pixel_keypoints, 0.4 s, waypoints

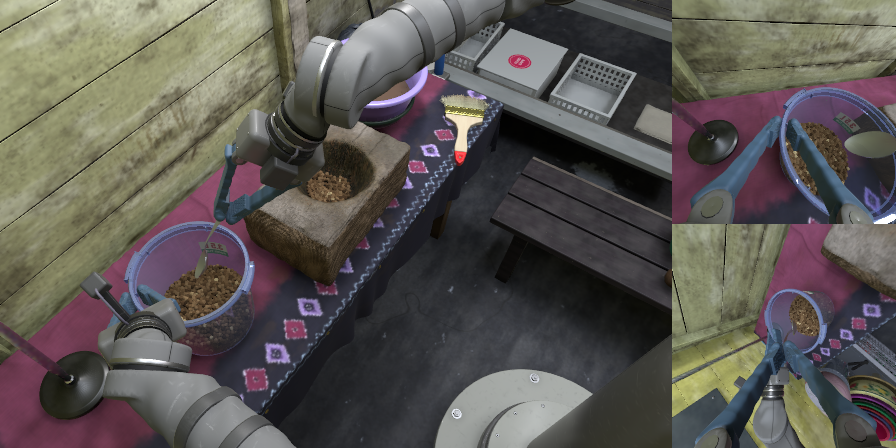R -147 -19 680, -59 51 63, 80 27 53, 0. L -306 117 773, -41 -18 90, 85 -45 29, 9. Camera 850, -2 -58 -81

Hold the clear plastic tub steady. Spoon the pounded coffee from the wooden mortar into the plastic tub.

R490333486432407493441416489 L307654500308607498296616501
